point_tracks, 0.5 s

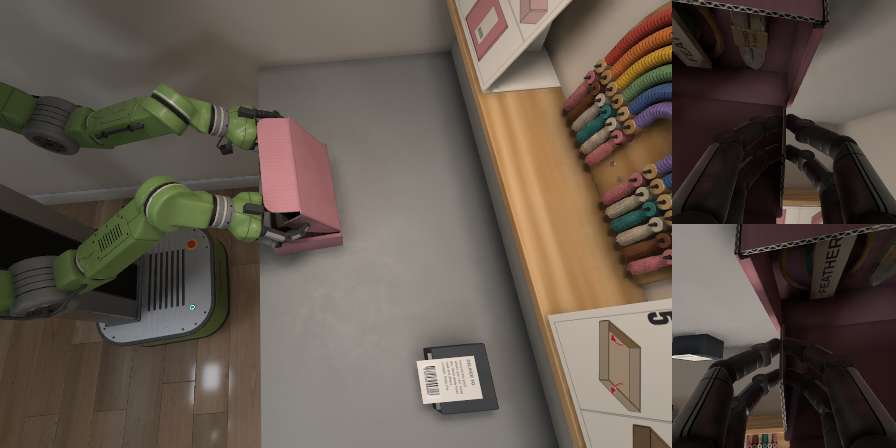R -76 1 703, 81 14 56, -4 -95 30, 0, tips 18 -8 146, 18 4 146, -18 6 146, -18 -7 146. L -107 -199 777, 80 5 59, -23 -89 39, 0, tips 19 6 146, 18 -6 146, -18 -7 146, -18 6 146. Base. Camera 799, -2 -35 -94
0: (242.8, 214.9, 0.636)
1: (298.5, 228.2, 0.700)
2: (298.4, 219.1, 0.706)
3: (0.018, -0.008, 0.146)
4: (0.018, 0.004, 0.146)
5: (-0.018, 0.006, 0.146)
6: (-0.018, -0.007, 0.146)
10: (238.1, 125.2, 0.706)
11: (288.0, 133.4, 0.781)
12: (289.5, 140.3, 0.773)
13: (0.019, 0.006, 0.146)
14: (0.018, -0.006, 0.146)
15: (-0.018, -0.007, 0.146)
16: (-0.018, 0.006, 0.146)
base: (0.000, 0.000, 0.000)

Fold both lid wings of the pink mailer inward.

0: (235.9, 229.6, 0.677)
1: (294.3, 234.0, 0.719)
2: (293.4, 225.3, 0.726)
3: (0.018, 0.016, 0.132)
4: (0.018, -0.030, 0.122)
5: (-0.018, -0.026, 0.124)
6: (-0.018, 0.025, 0.125)
10: (231.9, 137.0, 0.755)
11: (284.0, 138.8, 0.804)
12: (284.7, 145.8, 0.797)
13: (0.019, -0.018, 0.131)
14: (0.018, 0.029, 0.123)
15: (-0.018, 0.026, 0.123)
16: (-0.018, -0.027, 0.124)
